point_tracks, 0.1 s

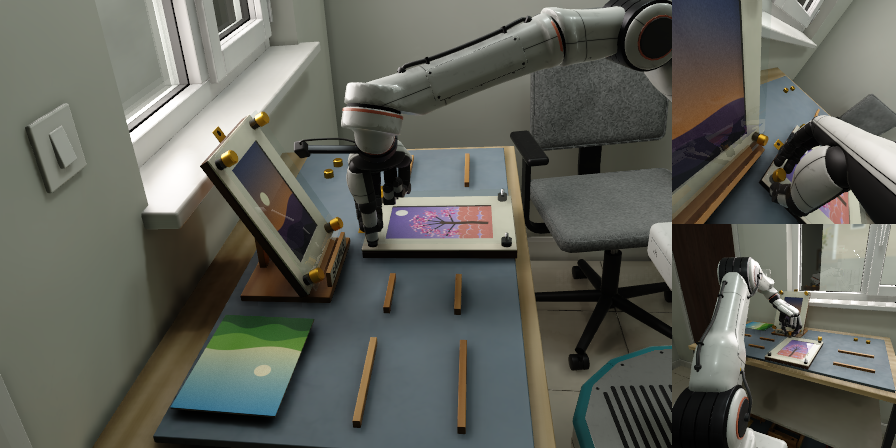R 63 6 1186, 11 89 45, 1 -45 89, 26, tips 21 43 177, 34 91 178, 9 90 178, -14 57 92, -30 56 82. Base. Camera 632, -10 -88 -47
0: (364.2, 163.9, 1.132)
1: (370.8, 232.2, 1.165)
2: (369.9, 220.4, 1.206)
3: (0.021, 0.043, 0.177)
4: (0.034, 0.091, 0.178)
5: (0.009, 0.090, 0.178)
6: (-0.014, 0.057, 0.092)
7: (-0.030, 0.056, 0.082)
base: (0.000, 0.000, 0.000)

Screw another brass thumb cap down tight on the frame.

0: (364.0, 162.9, 1.130)
1: (374.8, 230.5, 1.165)
2: (365.4, 220.3, 1.204)
3: (0.022, 0.043, 0.177)
5: (0.009, 0.091, 0.178)
6: (-0.014, 0.057, 0.093)
7: (-0.031, 0.057, 0.083)
